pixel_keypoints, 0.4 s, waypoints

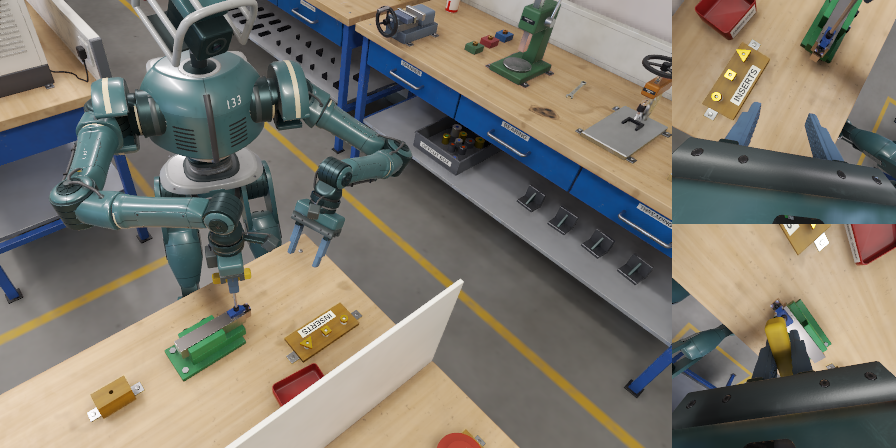R -219 126 1064, -6 70 72, 25 71 -66, 16. L -74 73 1172, -35 89 29, -84 -43 33, 60. Base. Camera 1042, 7 -69 -72

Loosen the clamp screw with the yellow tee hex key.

R392535505397585500397596510 L485476500 B500500500
